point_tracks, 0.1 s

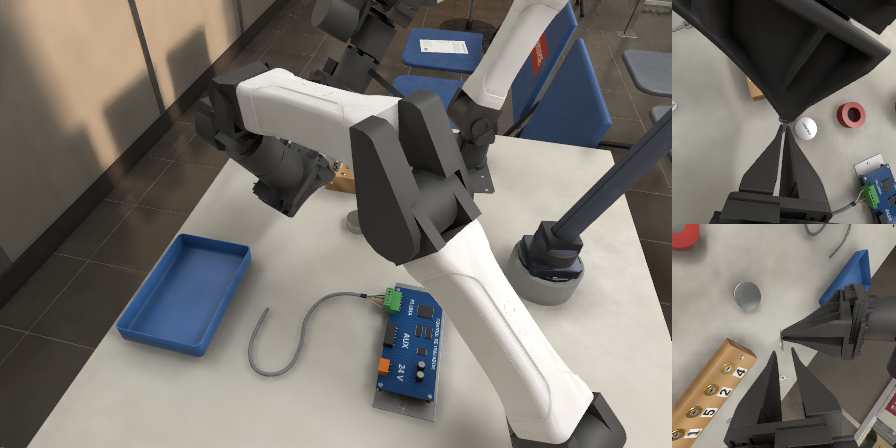R 7 -118 728, -46 81 37, -58 4 -81, 20. L -12 -80 731, 41 32 86, 75 42 -51, 5. Camera 1343, 1 -72 -70
0: (376.7, 79.3, 0.684)
1: (346.3, 149.9, 0.745)
2: (331.9, 147.5, 0.712)
10: (290.9, 136.6, 0.628)
11: (333.6, 175.6, 0.724)
12: (321.9, 169.8, 0.737)

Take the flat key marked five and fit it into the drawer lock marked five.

0: (375.6, 83.5, 0.686)
1: (345.4, 153.6, 0.747)
2: (331.0, 151.3, 0.714)
10: (290.9, 136.6, 0.628)
11: (333.4, 175.4, 0.724)
12: (322.2, 170.0, 0.737)
